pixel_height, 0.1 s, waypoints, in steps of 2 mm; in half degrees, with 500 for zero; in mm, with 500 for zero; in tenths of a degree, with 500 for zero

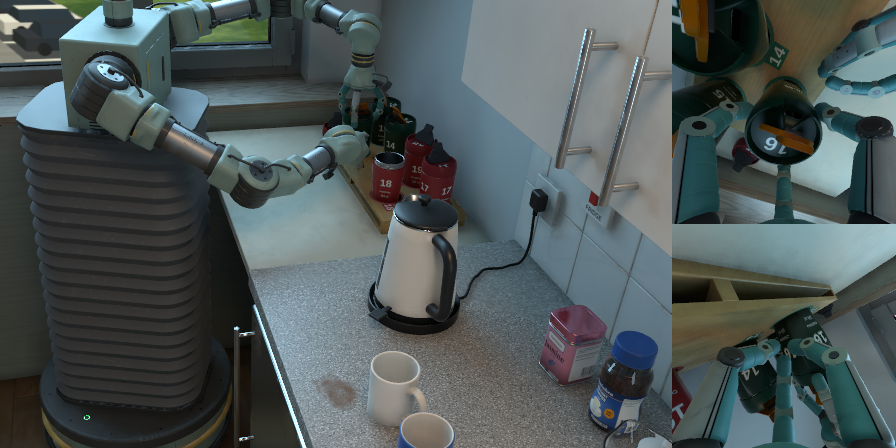R 111 892 1904, 20 46 87, -40 -77 50, 11, tips 0 -14 147, 12 7 146, -12 7 147. L 115 832 1991, 1 100 0, -23 1 -97, 78, tips 0 46 146, 41 -23 146, -42 -24 146. Base. Camera 1827, 3 51 86, 100 -6 0

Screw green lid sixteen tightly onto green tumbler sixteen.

R355149468499500500501t500500500i501500500m500500500 L357114500500500500485t500475494i467518489m533519489 B500500500
